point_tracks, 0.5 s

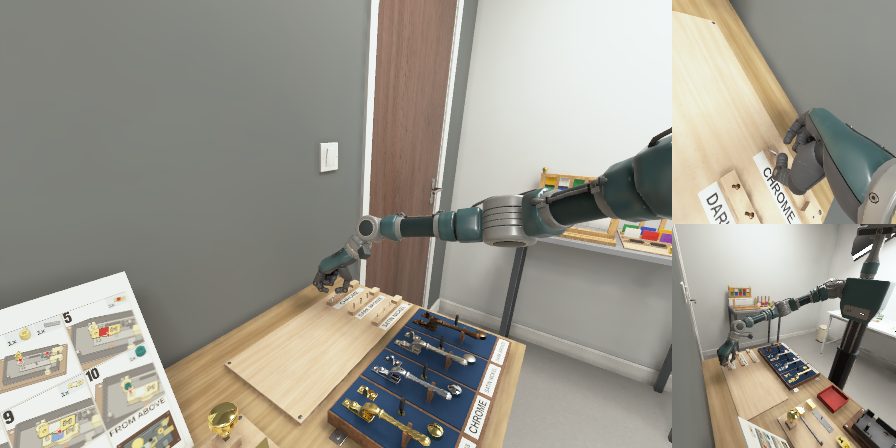R -11 199 872, -1 95 31, -100 -4 9, 6, tips 18 32 106, 18 63 108, 6 43 74, -10 40 66, -21 39 60. Base. Camera 484, 1 -95 -30
0: (331.5, 254.0, 0.834)
1: (335.6, 292.9, 0.870)
2: (326.5, 292.3, 0.873)
3: (0.018, 0.032, 0.106)
4: (0.018, 0.063, 0.108)
5: (0.006, 0.043, 0.074)
6: (-0.010, 0.040, 0.066)
7: (-0.021, 0.039, 0.060)
base: (0.000, 0.000, 0.000)

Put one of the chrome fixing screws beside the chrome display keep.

0: (331.5, 259.5, 0.839)
1: (335.7, 297.9, 0.875)
2: (326.4, 297.4, 0.877)
3: (0.018, 0.031, 0.107)
4: (0.018, 0.062, 0.108)
5: (0.006, 0.044, 0.075)
6: (-0.010, 0.039, 0.066)
7: (-0.021, 0.039, 0.059)
